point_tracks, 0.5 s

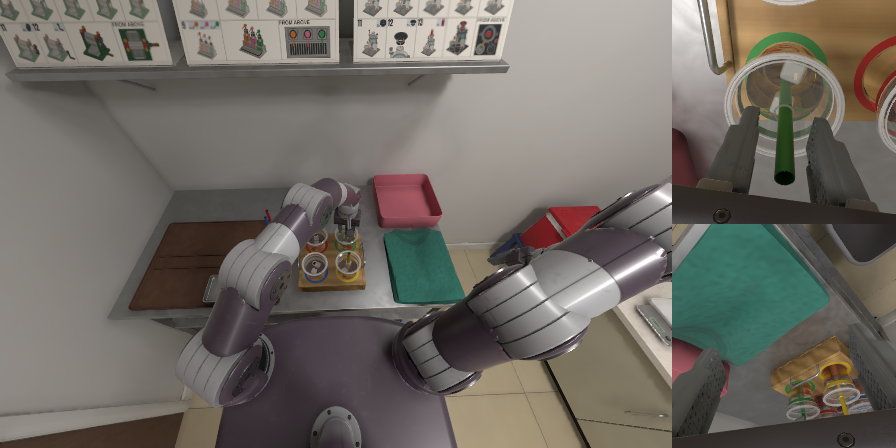R 457 150 656, -32 41 86, -49 70 -52, 94. L 43 22 906, 1 51 86, -99 -11 8, 38. Base. Camera 927, 0 -59 -81
0: (535.3, 264.1, 0.553)
1: (493.4, 259.1, 0.685)
2: (488.2, 291.1, 0.626)
10: (346.7, 212.2, 0.803)
11: (338.6, 227.8, 0.909)
12: (352.8, 229.4, 0.904)
base: (0.000, 0.000, 0.000)

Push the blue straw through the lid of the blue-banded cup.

0: (535.4, 264.3, 0.553)
1: (493.4, 259.2, 0.685)
2: (488.3, 291.2, 0.626)
10: (338.9, 200.3, 0.755)
11: (331.3, 218.3, 0.861)
12: (346.3, 219.6, 0.857)
